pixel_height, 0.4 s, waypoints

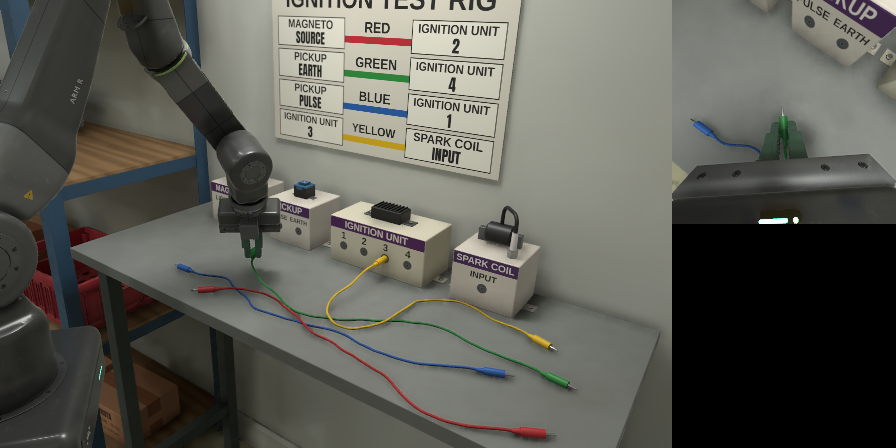R -156 449 994, -3 92 40, 100 0 8, 10. Camera 496, 1 37 93, 100 -2 0

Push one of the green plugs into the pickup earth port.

R269232065499553499490
